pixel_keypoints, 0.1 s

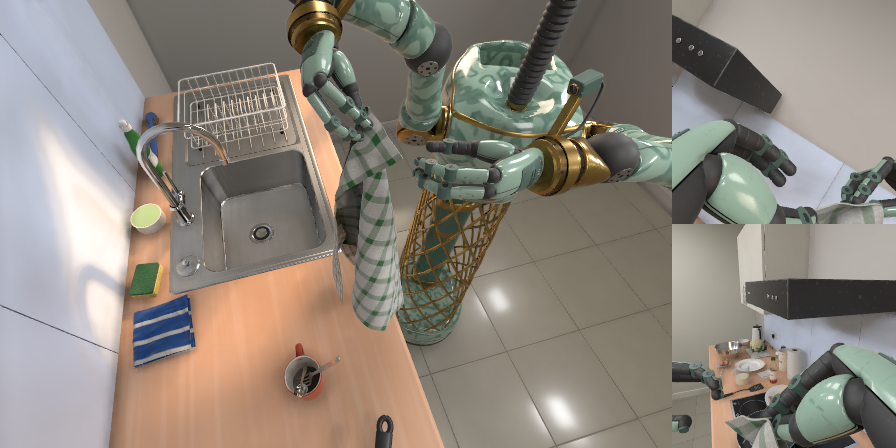R 30 -111 383, 62 75 24, -48 60 -63, 0, tips 7 31 105, 17 35 103, 3 43 106. L 103 -73 367, -90 -28 34, 44 -62 65, 30, tips 13 -18 104, 18 -60 105, 4 -61 105. Camera 1771, -4 -56 -83

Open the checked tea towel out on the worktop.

R457214500t510537481i497483489m501487492 L715438500599382504586418496t500500500i500500500m500500500
